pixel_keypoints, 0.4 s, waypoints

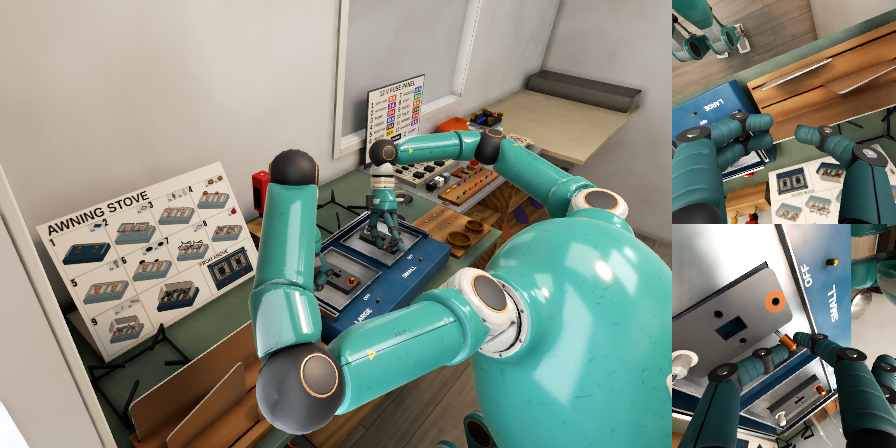R 116 56 1124, -1 99 14, 49 12 -86, 47, tips 0 -4 139, 12 18 147, -12 102 130. L -72 122 767, -5 83 55, -90 20 -38, 20, tips 0 19 129, 12 -18 131, -12 -18 131. Base. Camera 752, 5 -83 -55

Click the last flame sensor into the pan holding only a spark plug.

R547457503541525497552529508t500502499i500495499m500501499 L458519500446607499470596501t500500500i500500500m500500500 B500500500
